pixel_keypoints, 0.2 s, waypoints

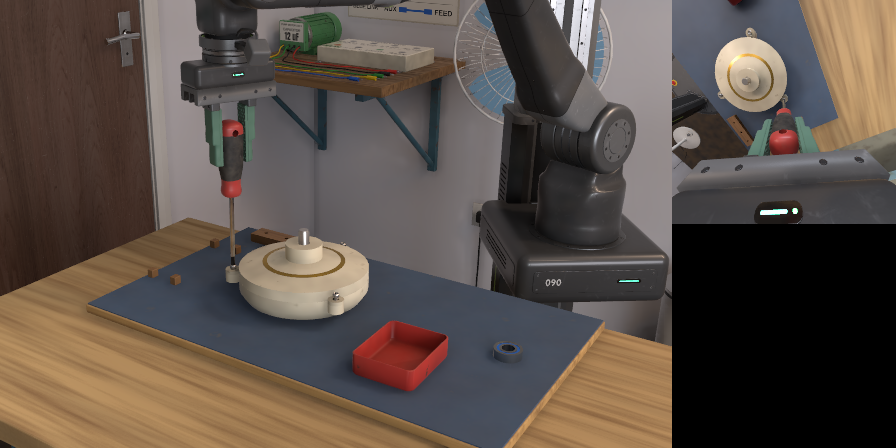R -135 -91 1099, -1 93 36, -82 20 -54, 31. Camera 529, 1 -93 -36

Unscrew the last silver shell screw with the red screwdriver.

R393257502405389506388401499
